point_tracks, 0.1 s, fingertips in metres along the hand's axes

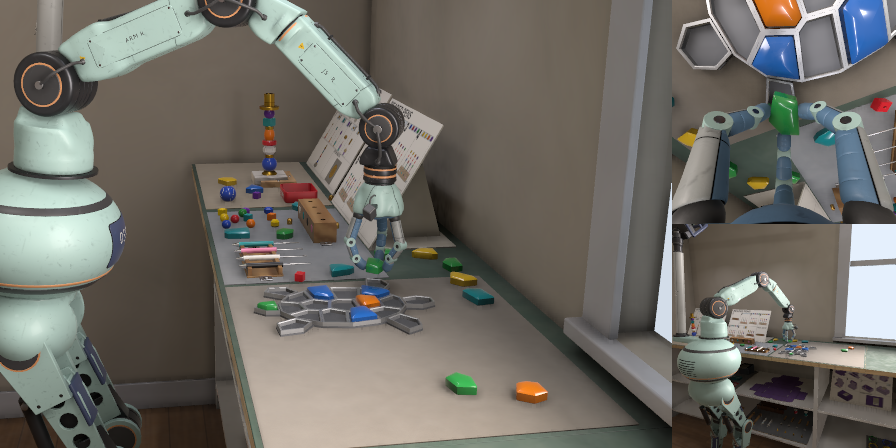R 74 68 1699, -3 96 27, -73 -20 65, 34, tips 0 -25 147, 22 13 147, -22 13 146. Base. Camera 1362, 2 -97 -26
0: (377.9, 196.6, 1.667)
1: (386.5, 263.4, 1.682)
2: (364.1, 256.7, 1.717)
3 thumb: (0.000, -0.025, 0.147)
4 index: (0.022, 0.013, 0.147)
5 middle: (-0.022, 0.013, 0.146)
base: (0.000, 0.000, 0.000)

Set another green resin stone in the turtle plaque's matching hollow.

0: (378.0, 202.8, 1.667)
1: (384.5, 268.3, 1.688)
2: (367.2, 263.8, 1.711)
3 thumb: (0.000, -0.019, 0.145)
4 index: (0.014, 0.008, 0.144)
5 middle: (-0.014, 0.009, 0.143)
